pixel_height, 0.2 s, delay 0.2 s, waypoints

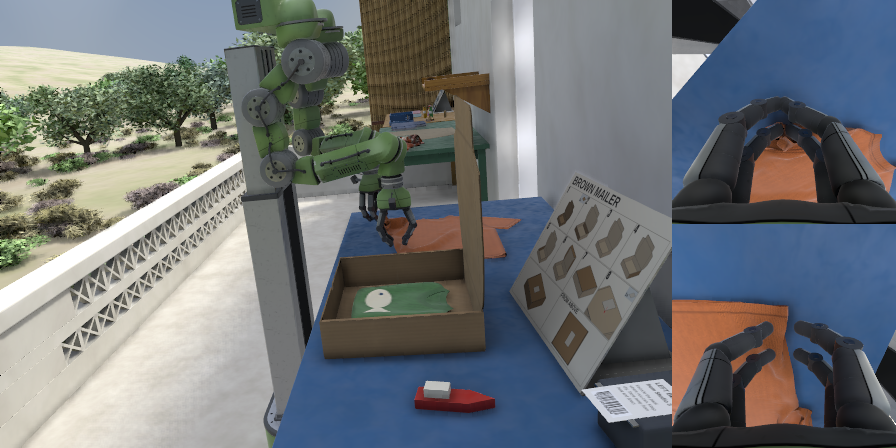R 116 482 1530, 0 100 -1, -99 0 11, 22, tips 18 -19 147, 18 19 147, -18 19 147, -18 -19 147. L 74 494 1838, 0 100 0, 72 0 69, 0, tips 19 0 146, 18 -9 147, -18 -7 148, -18 8 148. Base. Camera 544, -3 26 96, 99 12 0

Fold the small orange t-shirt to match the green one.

R397238062500500500499t500500500i500500500m500500500r500500500 L374216049t500473481i500541471m500543468r500458470 B500500500
